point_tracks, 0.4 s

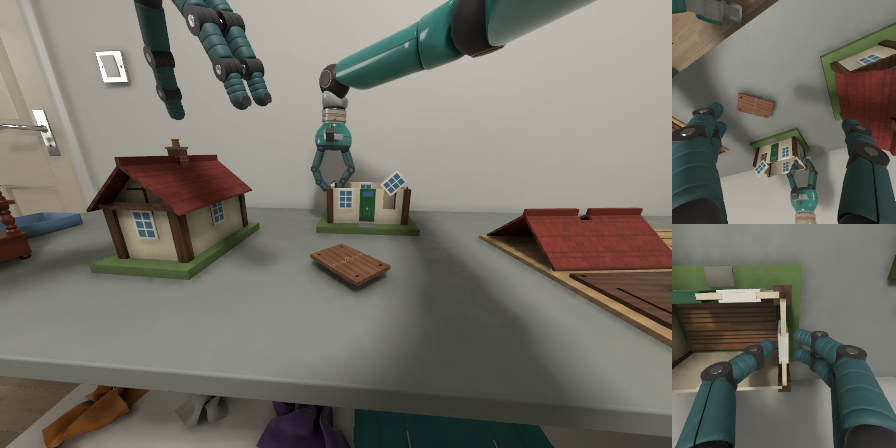R -10 -103 588, -3 95 30, -100 -4 3, 20, tips 0 -19 146, 12 18 147, -12 18 146. L -137 -130 234, 14 86 50, -82 -18 54, 126, tips 0 75 145, 12 -74 147, -12 -74 147. Base. Head -46 18. Camera 186, 0 -95 -31
0: (332.6, 134.8, 0.552)
1: (338.9, 184.0, 0.588)
2: (323.7, 183.5, 0.589)
3: (0.000, -0.019, 0.146)
4: (0.012, 0.018, 0.147)
5: (-0.012, 0.018, 0.146)
10: (136.9, -77.4, 0.174)
11: (173.5, 105.3, 0.273)
12: (246.7, 87.6, 0.194)
13: (0.000, 0.075, 0.145)
14: (0.012, -0.074, 0.147)
15: (-0.012, -0.074, 0.147)
base: (0.000, 0.000, 0.000)
head: (-0.800, 0.314)

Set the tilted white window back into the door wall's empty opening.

0: (338.1, 117.0, 0.541)
1: (344.1, 168.4, 0.568)
2: (328.4, 167.8, 0.574)
3: (0.000, -0.018, 0.146)
4: (0.012, 0.019, 0.147)
10: (136.5, -78.0, 0.174)
11: (173.3, 105.0, 0.273)
12: (246.4, 87.2, 0.194)
